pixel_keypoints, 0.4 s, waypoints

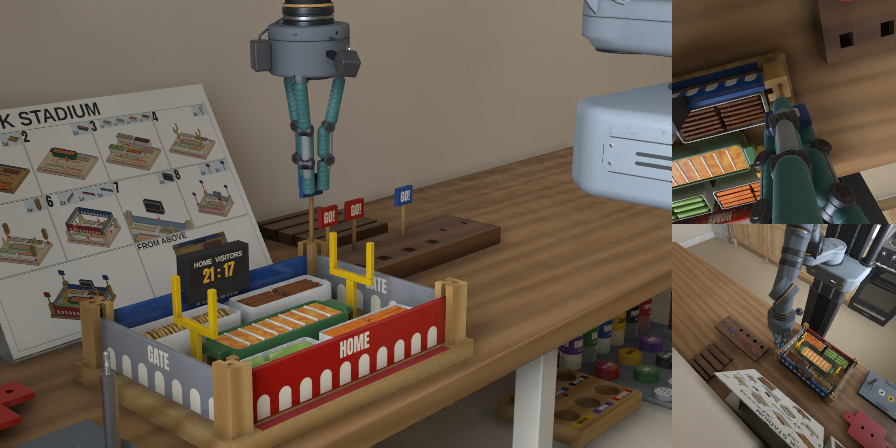R -30 -54 1268, 2 96 28, 27 -28 92, 13. Base. Camera 456, 0 -96 -27

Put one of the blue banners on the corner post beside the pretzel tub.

R473305502473449503479441500
